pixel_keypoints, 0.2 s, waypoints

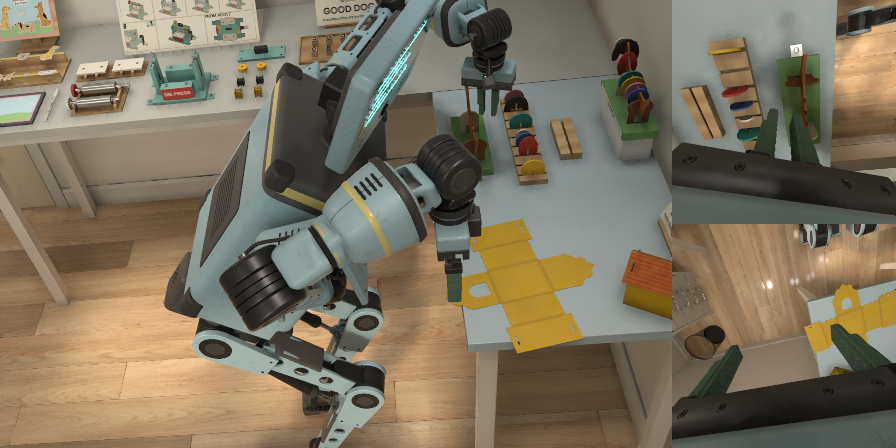R 182 65 1232, 12 69 71, 2 -72 70, 110. L 345 -261 1770, 13 70 70, -93 -17 33, 16. Base. Camera 1268, -12 -69 -71

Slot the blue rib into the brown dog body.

R612480500 L660261503651325504666331502 B500500500
